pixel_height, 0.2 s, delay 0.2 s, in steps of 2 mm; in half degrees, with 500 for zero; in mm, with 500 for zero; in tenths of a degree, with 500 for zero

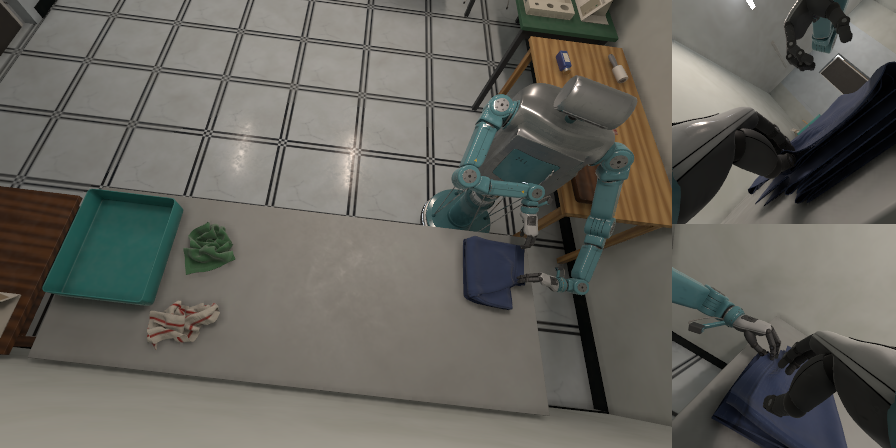R 903 1257 468, 15 95 -26, -16 -23 -96, 46, tips 15 16 124, 21 77 125, 4 77 125. L 907 1345 312, -77 63 8, 63 77 -6, 0, tips 16 -43 123, 21 -56 125, 4 -55 125. Base. Camera 2195, 6 92 38, 100 -6 0

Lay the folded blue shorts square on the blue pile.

R523239469500500500501t500500500i500500500m500500500 L522279425500500500500t500500500i500504499m500501500 B500500500
